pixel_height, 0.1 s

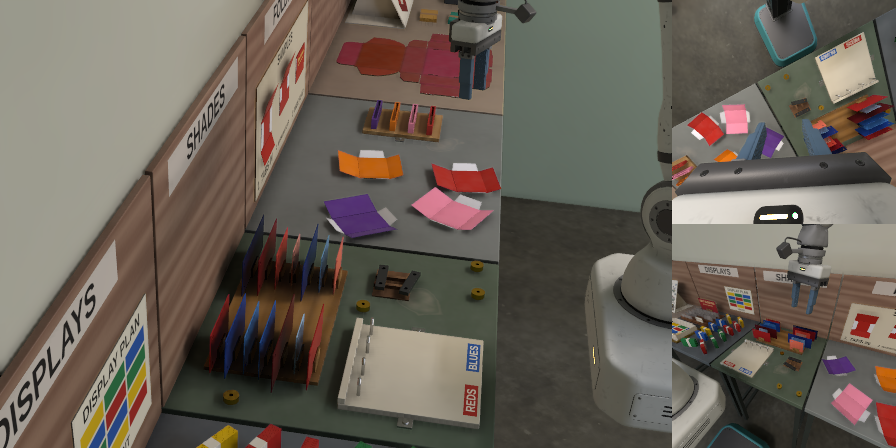R 273 671 1620, 4 100 -8, -51 -5 -86, 51. Base. Camera 1067, 3 51 86, 100 -5 0

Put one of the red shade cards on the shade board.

R450107367497514499465 B500500500
